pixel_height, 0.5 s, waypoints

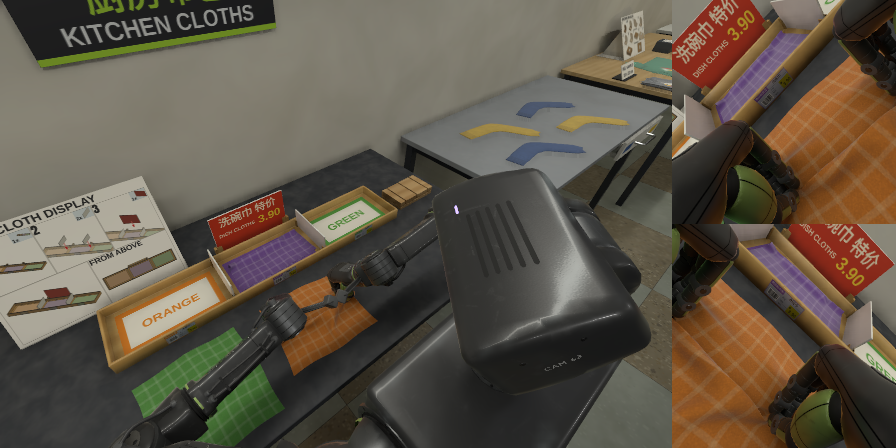R 0 747 539, -1 100 0, -71 -1 71, 0, tips 16 34 123, 20 43 123, 5 45 124, -12 47 121, -28 49 110. L -132 746 453, 0 100 1, 38 1 -92, 0, tips 14 -33 123, 21 -45 124, 4 -44 123, -13 -47 122, -28 -49 109. Base. Camera 764, -1 66 75, 100 2 0

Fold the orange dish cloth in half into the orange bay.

R340288052501500500500t500504499i499497498m500499499r500501500l500500500 L287316053501500500500t501495499i499504498m500500500r500500500l500500500 B500501500
